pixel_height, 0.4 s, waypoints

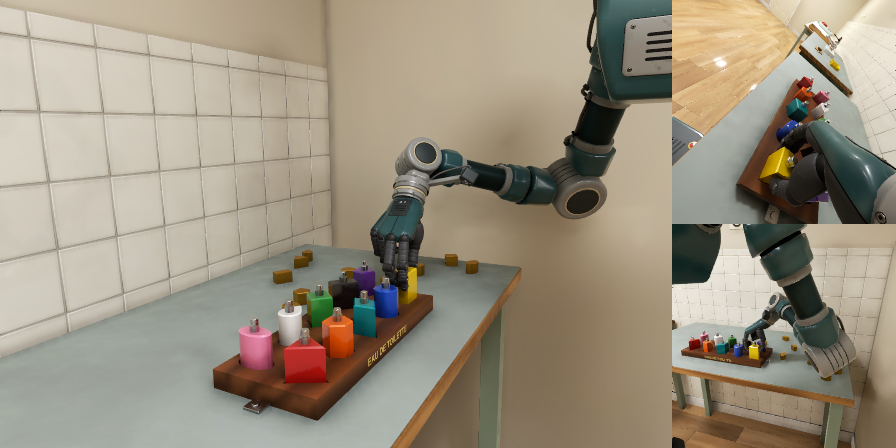R 115 251 819, 2 100 0, -51 1 -86, 34, tips 14 22 124, 24 72 126, 5 70 125, -10 43 56, -22 42 51. Base. Camera 316, 0 18 98, 100 3 0

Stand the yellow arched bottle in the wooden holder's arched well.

R405283054499500501486t503528491i498483496m500487496r500500500l500500500 B500500500
